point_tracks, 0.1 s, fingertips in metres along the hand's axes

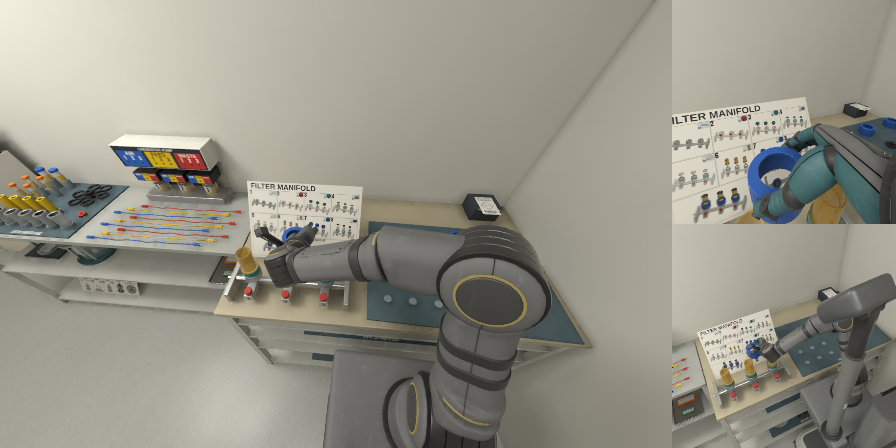R -114 37 628, -48 12 87, 73 -50 47, 66, tips 12 -1 105, 17 78 106, 4 79 105. Base. Camera 1550, 0 -69 -73
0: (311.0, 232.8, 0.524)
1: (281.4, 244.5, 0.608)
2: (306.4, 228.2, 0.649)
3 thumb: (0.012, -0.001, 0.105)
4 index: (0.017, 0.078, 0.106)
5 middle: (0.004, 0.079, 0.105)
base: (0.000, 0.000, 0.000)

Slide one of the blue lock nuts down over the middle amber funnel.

0: (294.6, 240.3, 0.526)
1: (269.2, 250.1, 0.612)
2: (290.2, 235.9, 0.647)
3 thumb: (0.013, 0.012, 0.105)
4 index: (0.018, 0.071, 0.107)
5 middle: (0.003, 0.073, 0.105)
